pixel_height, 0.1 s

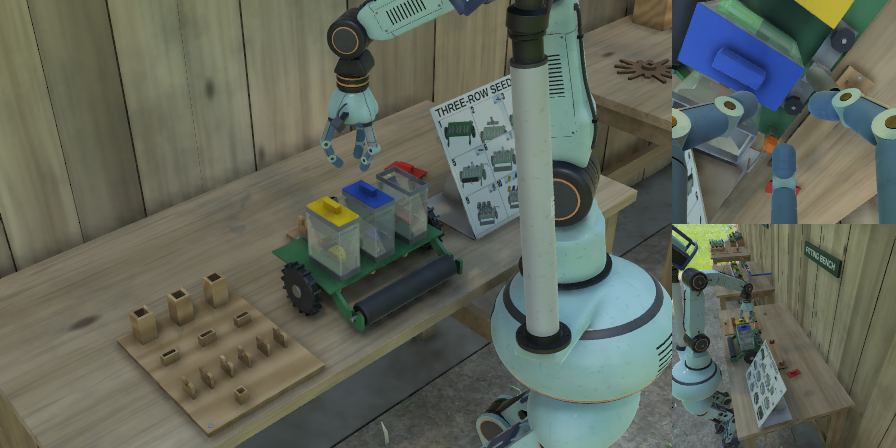R 5 798 1451, -2 100 0, -67 -1 74, 40, tips 0 -28 147, 24 14 147, -24 14 146. Base. Camera 1054, -2 55 84, 100 4 0

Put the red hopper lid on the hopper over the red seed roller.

R363140259501497499501t500500500i500501500m500500500 B500500500
